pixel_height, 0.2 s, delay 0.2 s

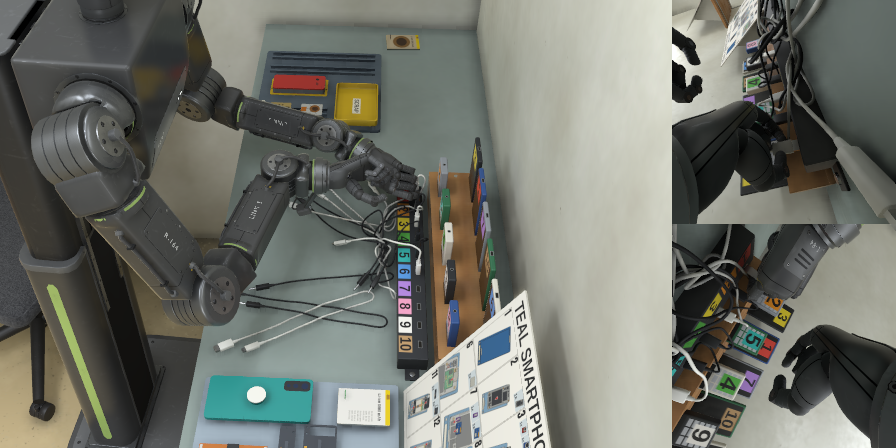R 103 969 1040, 79 14 -60, 61 -17 77, 5, tips 15 27 91, 15 52 92, 5 36 62, -9 34 55, -18 33 50. L 166 1064 1155, 90 42 7, -18 20 96, 0, tips 7 -32 90, 15 -51 92, 6 -37 53, -9 -37 47, -19 -35 43. Base. Camera 1109, 0 71 71, 100 0 0

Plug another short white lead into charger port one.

R391193139500500500499t500500500i500499500m499500500r500500500l500500500 L417189041501501500500t512475479i507529475m500500500r500500500l500500500 B500500500
